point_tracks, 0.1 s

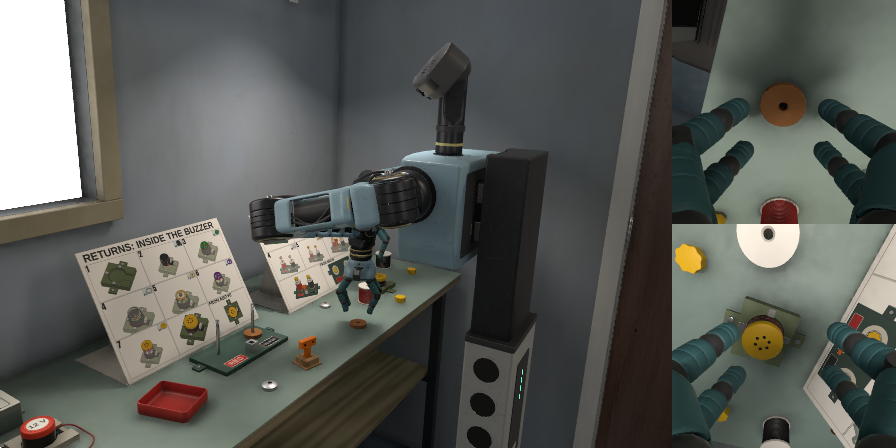R 102 87 1676, -3 97 25, -98 -8 20, 61, tips 19 -39 131, 19 38 131, -19 38 131, -19 -39 131. L 61 218 1443, -3 97 25, -98 -7 16, 48, tips 19 32 131, 19 -32 131, -19 -32 131, -19 32 131. Base. Camera 622, 3 -97 -24
0: (369.3, 213.3, 1.646)
1: (380.7, 251.9, 1.668)
2: (354.9, 249.7, 1.684)
3: (0.019, -0.039, 0.131)
4: (0.019, 0.038, 0.131)
5: (-0.019, 0.038, 0.131)
6: (-0.019, -0.039, 0.131)
10: (359.5, 261.8, 1.414)
11: (345.3, 303.2, 1.449)
12: (370.3, 305.6, 1.438)
13: (0.019, 0.032, 0.131)
14: (0.019, -0.032, 0.131)
15: (-0.019, -0.032, 0.131)
16: (-0.019, 0.032, 0.131)
base: (0.000, 0.000, 0.000)

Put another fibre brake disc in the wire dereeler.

0: (369.5, 213.3, 1.647)
1: (380.9, 251.9, 1.668)
2: (354.9, 249.7, 1.684)
4: (0.019, 0.039, 0.131)
5: (-0.019, 0.039, 0.131)
10: (359.2, 270.5, 1.417)
11: (345.0, 311.5, 1.452)
12: (370.0, 314.0, 1.441)
13: (0.019, 0.032, 0.130)
